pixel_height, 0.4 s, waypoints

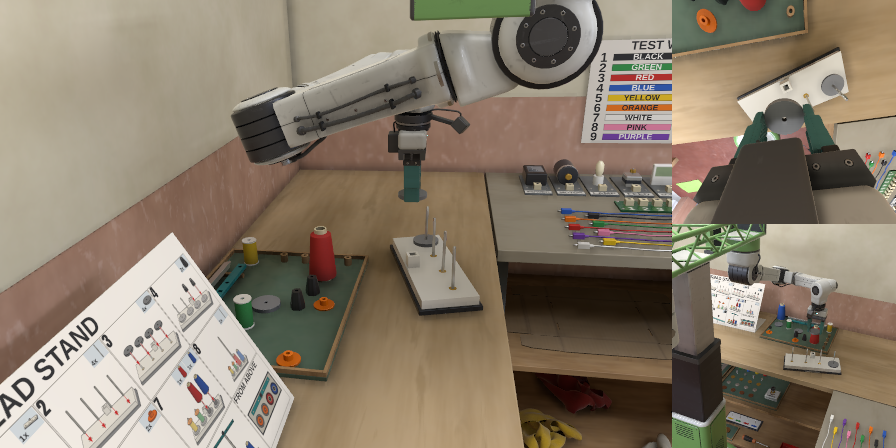R 133 353 1024, 0 100 0, 17 0 98, 53. Base. Camera 548, -2 38 93, 100 4 0

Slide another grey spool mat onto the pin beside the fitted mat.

R432193186500500500490 B500500500
